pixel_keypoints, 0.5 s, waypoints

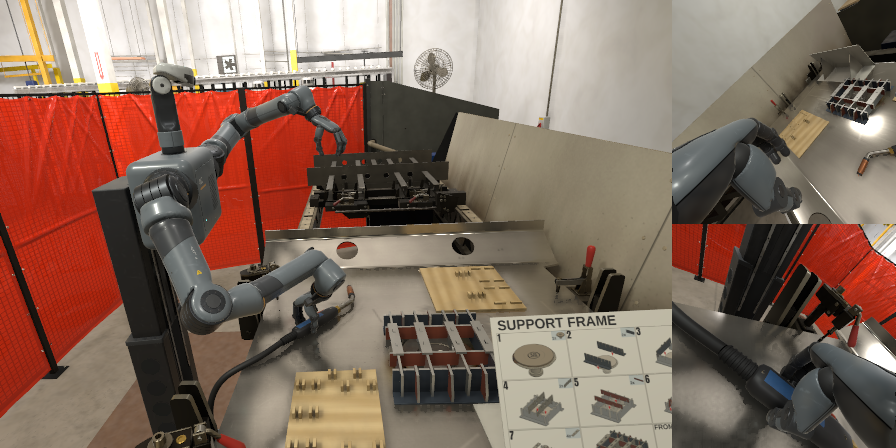R -89 317 1158, 7 95 31, -73 -16 66, 33, tips 17 19 124, 25 69 125, 6 68 124, -14 43 56. L -23 -260 1353, 5 94 33, -95 -5 30, 45, tips 17 -16 123, 26 -78 125, 6 -77 125, -15 -78 121. Base. Camera 714, -5 -94 -34

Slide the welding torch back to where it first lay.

R464598503472652508464646499t502530491i499485495m500485494r500500500 L491341500t500500500i500499500m500500500r500500500 B500500500
